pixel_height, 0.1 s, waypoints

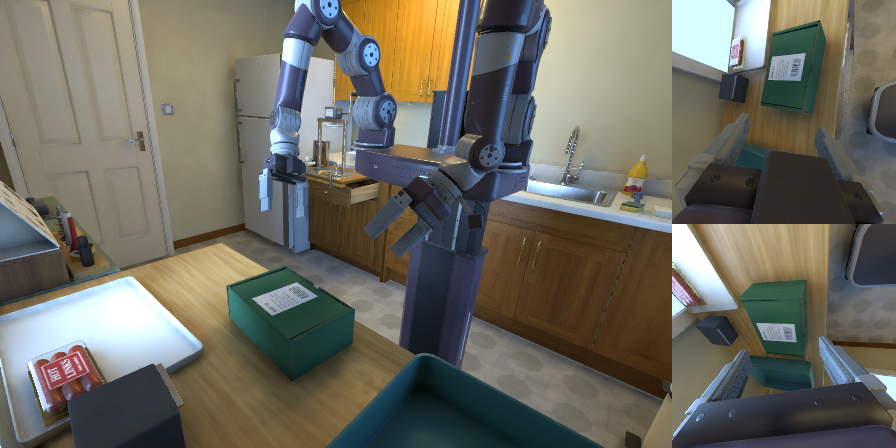R -111 235 735, 6 86 -50, 69 33 65, 94. L 103 234 565, -67 74 -8, 59 59 55, 94. Base. Camera 469, 1 34 94, 100 -4 0

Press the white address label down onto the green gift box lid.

R283206238500500500500 L386240234500500500500 B500500500
